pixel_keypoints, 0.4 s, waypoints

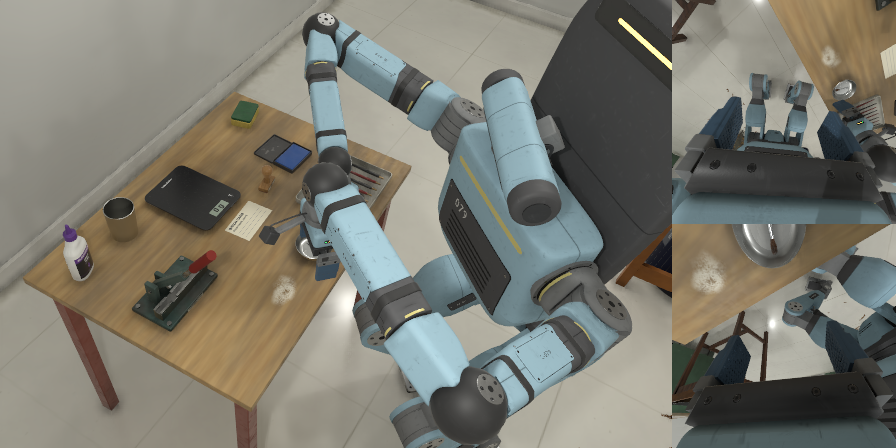R 7 2 1419, 6 77 63, 74 -46 50, 94. L -34 51 1097, -10 65 75, -30 -74 61, 94. Camera 1238, 10 -65 -75

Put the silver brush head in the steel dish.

done
